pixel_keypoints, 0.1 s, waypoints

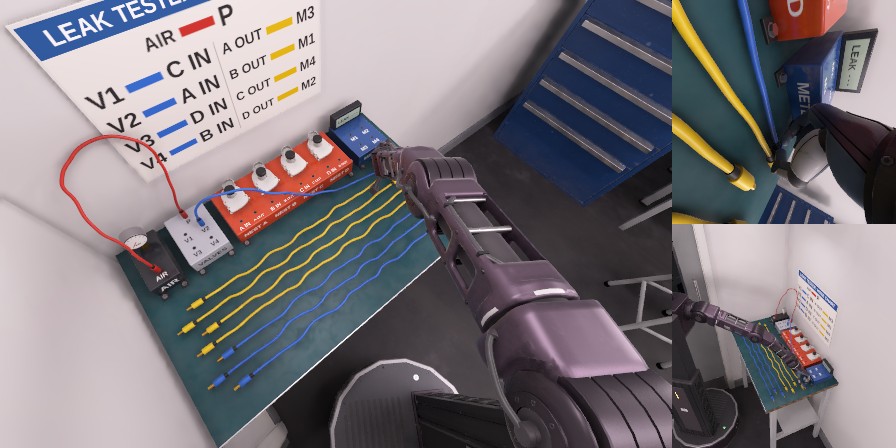R 166 -178 898, 61 13 78, -52 -68 51, 1, tips 14 28 91, 15 47 93, 6 36 55, -8 33 49, -18 33 44. Base. Camera 1525, 4 -45 -89

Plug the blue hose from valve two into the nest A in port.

R531390482557413482550404487t503522485i505479483m500501498r500500499l500501499 B500500500
